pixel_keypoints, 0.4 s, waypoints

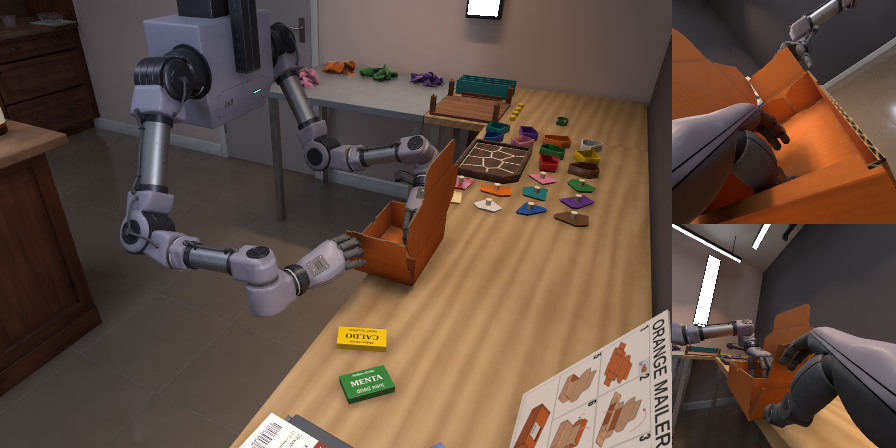R 9 72 1118, 41 7 91, 70 -66 -27, 60, tips 15 9 124, 24 84 125, 5 85 125, -14 85 122, -36 84 109. L 198 37 1306, -8 97 21, 27 -18 95, 47, tips 15 -16 124, 23 -78 125, 5 -78 125, -14 -78 122, -35 -78 109. Base. Camera 1551, 0 -86 -51

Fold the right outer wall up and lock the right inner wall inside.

R491509514504556497523507520t500500500i500501501m500501500r500500500l500500500 L577456504574518506570526500t502506501i500500500m500500500r500500500l500500500 B500500500
